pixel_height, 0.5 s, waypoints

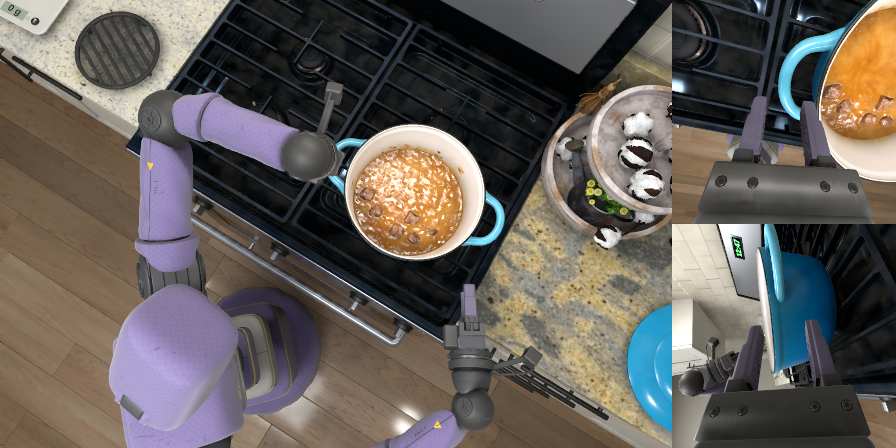R 222 837 39, 6 22 97, 14 96 -23, 37. L -14 802 271, 14 94 31, 91 0 -41, 30. Camera 999, 0 98 19, 100 0 0

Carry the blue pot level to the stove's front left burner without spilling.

R467294161500500500500 L333155139500500500500
